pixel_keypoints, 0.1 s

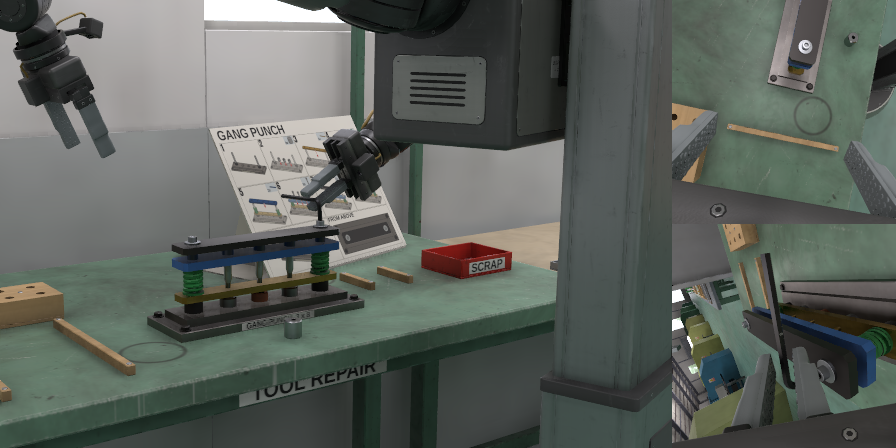R -38 -43 1603, -68 58 -44, 38 80 47, 17. L -340 -111 1353, 32 85 42, 59 16 -79, 110. Base. Camera 1293, 1 -98 -19

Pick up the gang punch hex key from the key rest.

R525398500470443499481475501 L214257500 B500500500
